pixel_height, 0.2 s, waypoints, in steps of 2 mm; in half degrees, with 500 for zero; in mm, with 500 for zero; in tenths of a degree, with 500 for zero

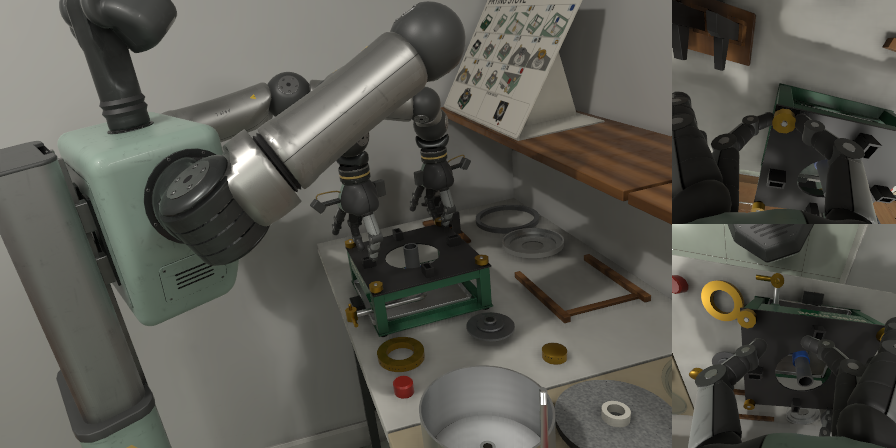R -18 474 986, 0 100 0, -40 0 92, 38, tips 0 -29 144, 23 102 129, 0 27 146, -23 100 131. L 165 527 1195, 0 100 1, 36 1 -93, 20, tips 0 20 144, 23 -98 133, 0 -18 146, -23 -95 135. Base. Camera 1448, -7 38 92, 99 17 0

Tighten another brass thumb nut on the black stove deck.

R365247487500500499499t500500500i500500500m500500500r500502499 L439217461500509500485t500476489i500509507m500535481r500511507 B500500500
